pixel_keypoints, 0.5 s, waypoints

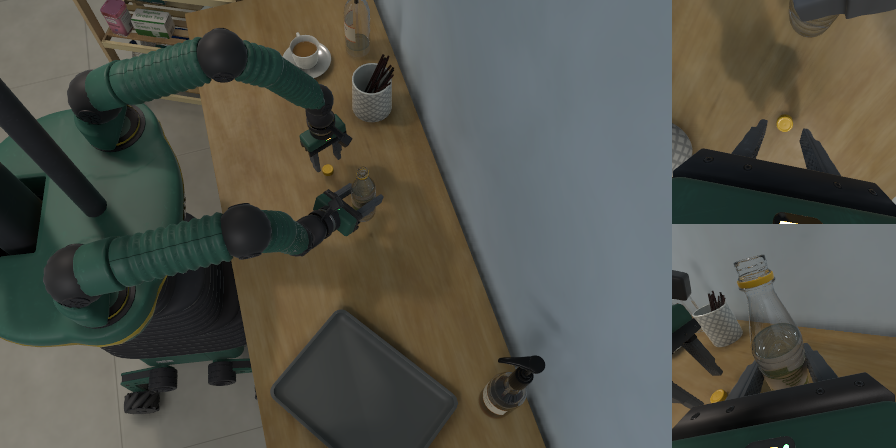R 80 -79 1495, 64 -44 62, 73 59 -33, 57. L -24 -171 1602, 6 43 90, -82 53 -20, 55. Camera 2172, -6 -43 -90

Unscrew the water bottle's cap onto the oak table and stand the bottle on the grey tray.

R499473479519430480540454481 L483342457476393460499372461
